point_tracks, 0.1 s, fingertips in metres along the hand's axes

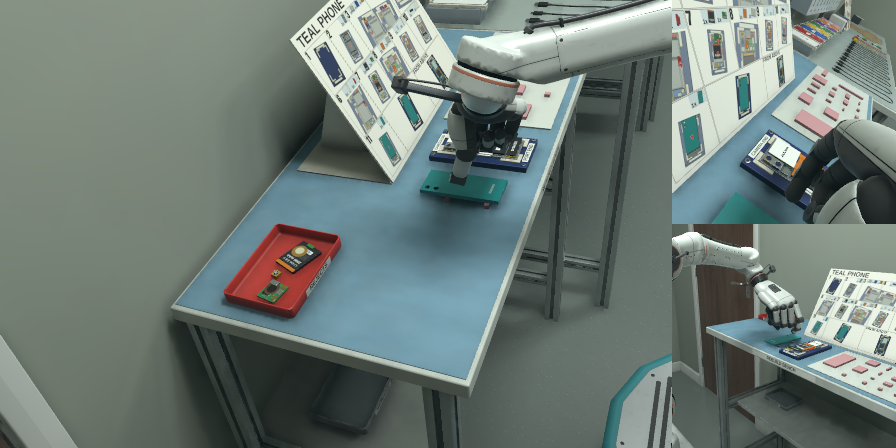R 207 -97 1134, -2 73 68, 31 -64 70, 35, tips 21 28 162, 22 105 163, 9 62 106, -14 57 94, -30 55 85. Base. Camera 710, -15 -77 -63
0: (471.3, 102.7, 1.052)
1: (457.1, 174.2, 1.115)
2: (463.1, 154.9, 1.153)
3 thumb: (0.021, 0.028, 0.162)
4 index: (0.022, 0.105, 0.163)
5 middle: (0.009, 0.062, 0.106)
6 ring: (-0.014, 0.057, 0.094)
7 little: (-0.030, 0.055, 0.085)
base: (0.000, 0.000, 0.000)

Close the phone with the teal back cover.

0: (466.2, 108.6, 1.052)
1: (451.5, 179.3, 1.116)
2: (460.8, 160.3, 1.152)
3 thumb: (0.021, 0.027, 0.162)
4 index: (0.021, 0.105, 0.164)
7 little: (-0.030, 0.056, 0.085)
